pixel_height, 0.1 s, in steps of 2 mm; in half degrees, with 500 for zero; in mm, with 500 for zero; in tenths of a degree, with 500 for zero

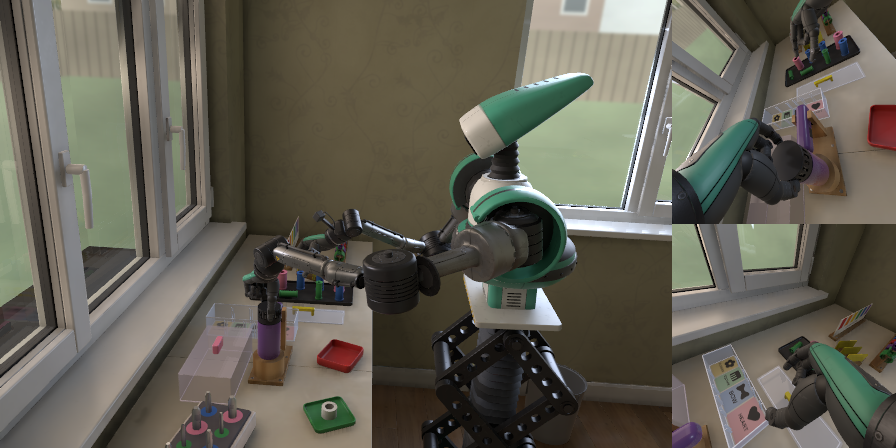R -84 627 1444, -43 86 -26, -52 0 85, 42, tips 15 8 124, 15 85 125, 6 44 74, -10 40 66, -21 39 59. L -145 621 1168, 0 100 -1, 36 -1 -93, 34, tips 14 -13 124, 15 -80 125, 6 -44 63, -10 -41 57, -21 -40 52. Base. Camera 1563, 1 32 95, 100 -4 0

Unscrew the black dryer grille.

R298267468500500500499t500500500i501500500m500500500r499500500l500500500 L267308471501458499485t503481497i502519497m500500500r499499500l500500500 B500500500
